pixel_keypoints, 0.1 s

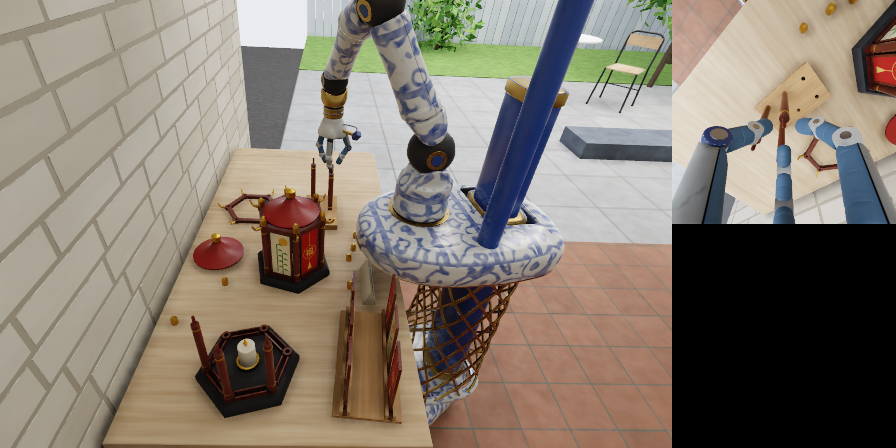R -14 -198 1200, -4 79 61, -94 18 -30, 31, tips 0 -23 146, 20 12 146, -20 12 146. Base. Camera 765, 4 -80 -60

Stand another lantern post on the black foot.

R496358507501410506489413508t500500500i499500500m500500500 B500500500
